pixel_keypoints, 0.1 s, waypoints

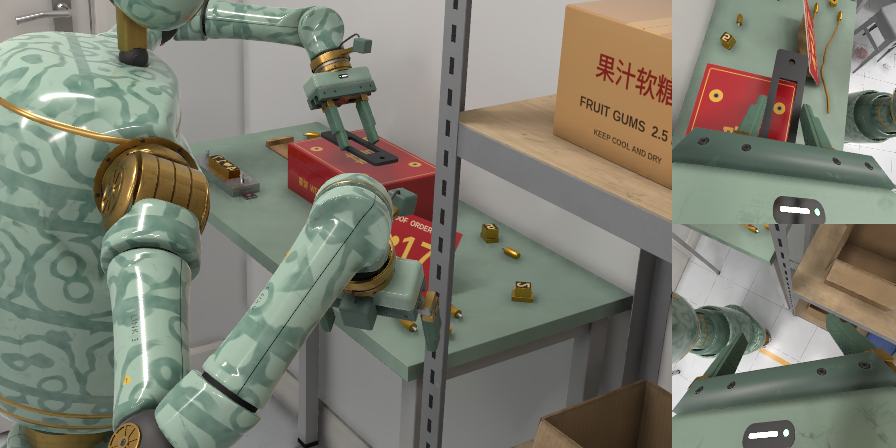R 48 115 1230, 16 57 81, 94 15 -29, 110. L 37 -142 1882, 33 93 -19, -85 20 -49, 47. Base. Camera 1581, 2 -91 -40

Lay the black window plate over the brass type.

R527570499486639500598671500 L461264523469362526497354523 B500500500
